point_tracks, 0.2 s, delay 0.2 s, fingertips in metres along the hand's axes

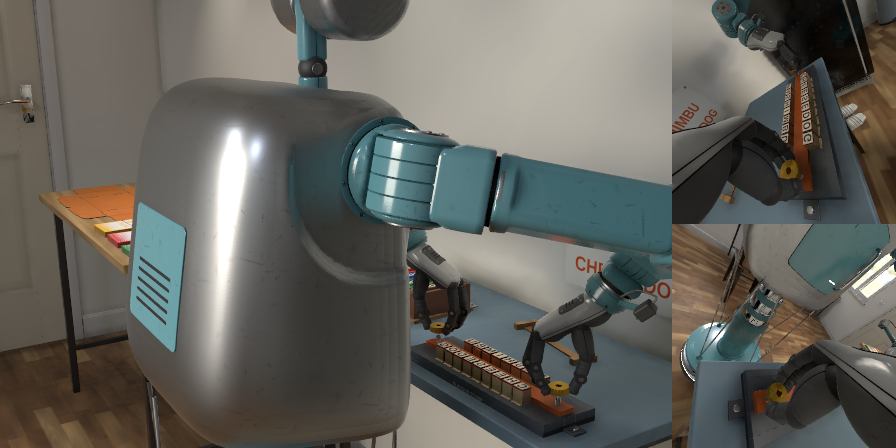R 321 231 1232, 3 97 24, -96 -4 27, 22, tips 15 28 124, 24 65 126, 6 65 125. L 177 173 1478, 3 97 24, -86 -10 50, 23, tips 15 -27 124, 24 -64 125, 6 -65 125. Base. Camera 589, -3 -97 -24
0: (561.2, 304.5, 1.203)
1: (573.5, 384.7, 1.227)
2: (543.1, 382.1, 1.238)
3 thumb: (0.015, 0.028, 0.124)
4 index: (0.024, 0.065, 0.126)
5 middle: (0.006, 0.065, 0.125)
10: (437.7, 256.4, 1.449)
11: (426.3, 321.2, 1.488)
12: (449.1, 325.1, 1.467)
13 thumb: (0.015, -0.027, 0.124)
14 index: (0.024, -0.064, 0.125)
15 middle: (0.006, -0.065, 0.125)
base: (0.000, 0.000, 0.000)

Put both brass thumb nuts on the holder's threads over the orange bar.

0: (560.7, 310.8, 1.205)
1: (567.7, 390.3, 1.231)
2: (548.1, 388.6, 1.238)
3 thumb: (0.016, 0.039, 0.121)
4 index: (0.023, 0.058, 0.124)
5 middle: (0.006, 0.061, 0.124)
10: (437.7, 262.1, 1.450)
11: (430.2, 327.4, 1.486)
12: (445.1, 330.0, 1.472)
13 thumb: (0.016, -0.039, 0.122)
14 index: (0.023, -0.059, 0.124)
15 middle: (0.006, -0.060, 0.124)
